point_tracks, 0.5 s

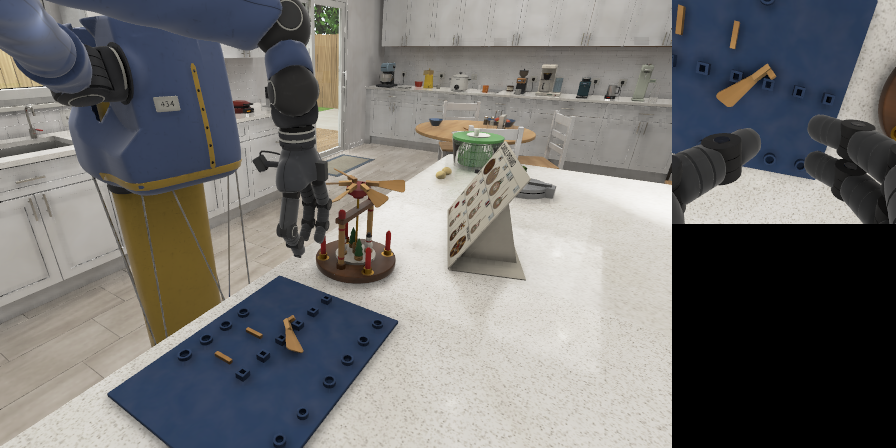R -57 27 712, 3 89 46, 37 -44 82, 34, tips 0 -29 176, 15 27 178, -15 27 178. Base. Camera 530, 0 -91 -42
0: (299.6, 176.9, 0.656)
1: (297.9, 244.5, 0.690)
2: (310.5, 230.9, 0.734)
3: (0.000, -0.029, 0.176)
4: (0.015, 0.027, 0.178)
5: (-0.015, 0.027, 0.178)
base: (0.000, 0.000, 0.000)

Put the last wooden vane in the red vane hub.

0: (291.7, 201.0, 0.645)
1: (287.0, 267.4, 0.682)
2: (309.0, 254.9, 0.716)
3: (0.000, -0.028, 0.177)
